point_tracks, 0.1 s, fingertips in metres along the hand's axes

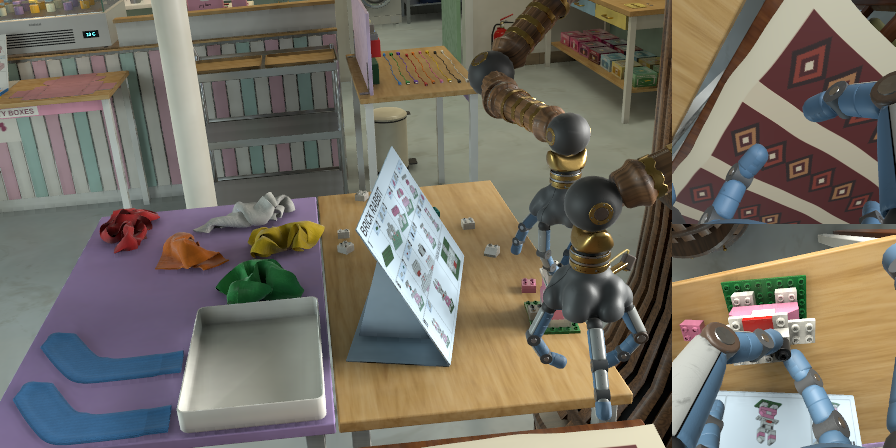R 461 86 1600, 6 92 40, -80 28 -54, 9, tips 0 -15 178, 116 0 177, -1 14 178, -116 0 177. L 401 226 1259, 8 91 41, 99 -4 -12, 53, tips 0 36 166, 146 0 158, 0 -36 166, -146 0 158. Base. Camera 909, -8 -91 -41
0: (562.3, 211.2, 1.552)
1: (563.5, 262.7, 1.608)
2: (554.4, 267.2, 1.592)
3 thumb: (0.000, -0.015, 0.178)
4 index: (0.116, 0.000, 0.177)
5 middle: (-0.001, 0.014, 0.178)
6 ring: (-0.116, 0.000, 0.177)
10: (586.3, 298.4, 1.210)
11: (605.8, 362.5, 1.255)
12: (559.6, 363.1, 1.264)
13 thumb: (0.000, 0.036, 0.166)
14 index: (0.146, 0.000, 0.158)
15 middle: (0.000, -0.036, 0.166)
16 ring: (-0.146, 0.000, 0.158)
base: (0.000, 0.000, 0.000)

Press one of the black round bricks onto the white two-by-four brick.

0: (562.1, 211.2, 1.552)
1: (561.9, 263.5, 1.605)
2: (555.6, 266.5, 1.594)
3 thumb: (0.000, -0.011, 0.176)
5 middle: (-0.001, 0.008, 0.175)
10: (586.3, 298.3, 1.210)
11: (605.7, 362.4, 1.255)
12: (559.5, 363.1, 1.264)
